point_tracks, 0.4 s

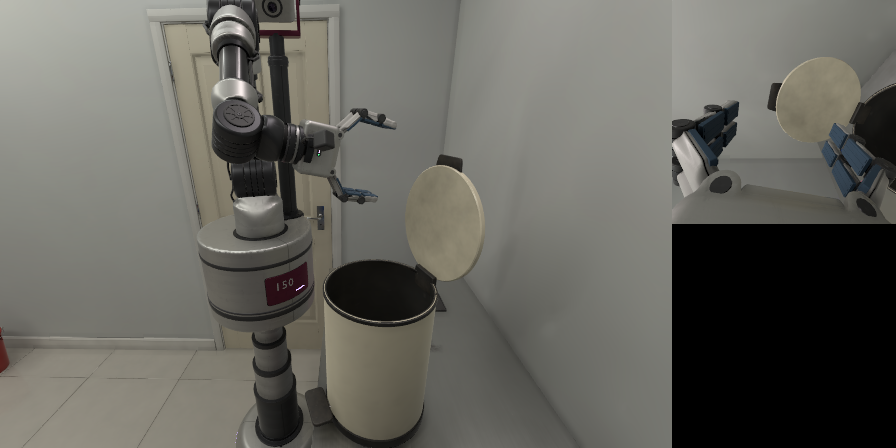R 84 -115 558, 92 10 37, -21 94 28, 120. Camera 1614, -1 -93 -37
0: (319.2, 148.8, 0.513)
1: (389.9, 122.5, 0.538)
2: (370.7, 197.1, 0.577)

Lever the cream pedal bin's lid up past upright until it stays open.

done
